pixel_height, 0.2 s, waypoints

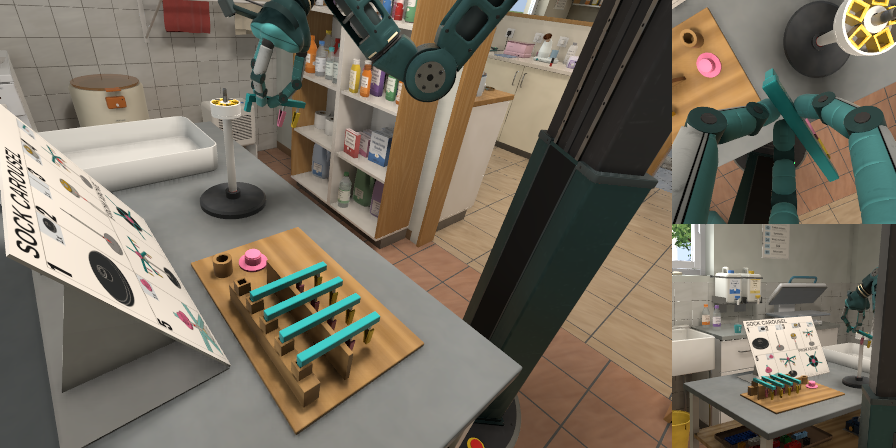R -112 184 667, -26 96 -2, 32 11 94, 12, tips 0 -12 151, 16 9 153, -10 6 152. Base. Camera 449, 5 56 83, 100 -9 0

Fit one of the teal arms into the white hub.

R255085271505499487488t500504498i490494495m506496496 B500500500
